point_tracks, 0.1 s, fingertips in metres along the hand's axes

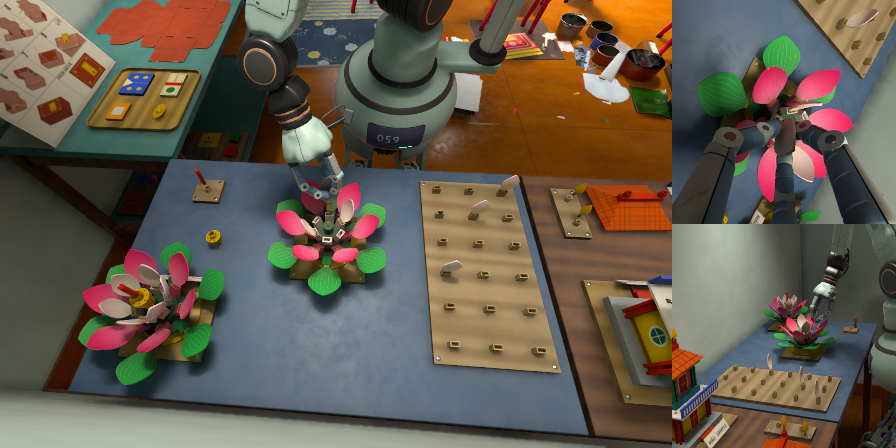R -14 -65 624, 34 73 59, -8 65 -75, 1, tips 0 -11 147, 5 4 146, -6 4 146. Base. Camera 652, -1 -51 -86
0: (303.3, 136.1, 0.552)
1: (328.3, 187.2, 0.631)
2: (327.2, 193.3, 0.616)
3 thumb: (0.000, -0.011, 0.147)
4 index: (0.005, 0.004, 0.146)
5 middle: (-0.006, 0.004, 0.146)
base: (0.000, 0.000, 0.000)

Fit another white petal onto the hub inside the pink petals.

0: (305.1, 138.8, 0.554)
1: (328.5, 189.6, 0.635)
2: (327.6, 195.4, 0.620)
3 thumb: (0.000, -0.002, 0.142)
4 index: (-0.005, -0.003, 0.139)
5 middle: (0.004, -0.002, 0.140)
